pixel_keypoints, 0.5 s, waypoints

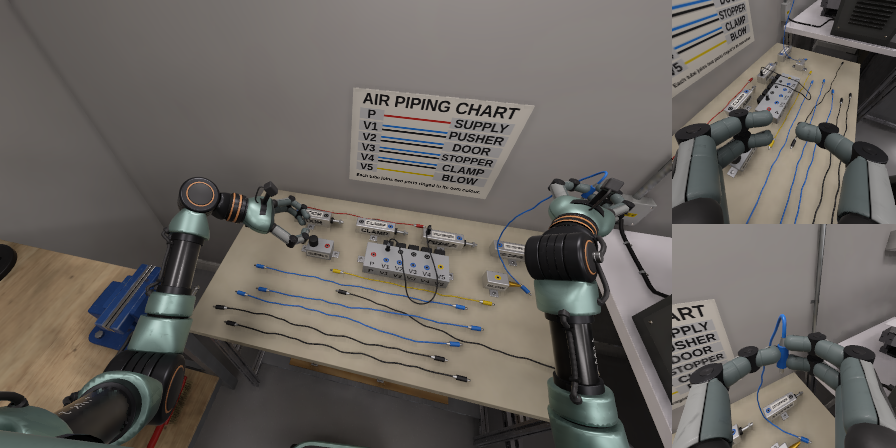R 483 -66 547, 68 -49 55, 73 51 -45, 3, tips 0 -12 129, 12 8 131, -12 9 131. L -63 5 666, 85 22 47, 17 74 -65, 22, tips 0 20 129, 12 -19 131, -12 -19 131. Base. Camera 770, 0 -66 -75

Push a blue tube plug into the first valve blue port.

R707514558706458566715464575t500514491i500489493m500487492 L427480507477511503476488509t500500500i500500500m500500500 B500500500
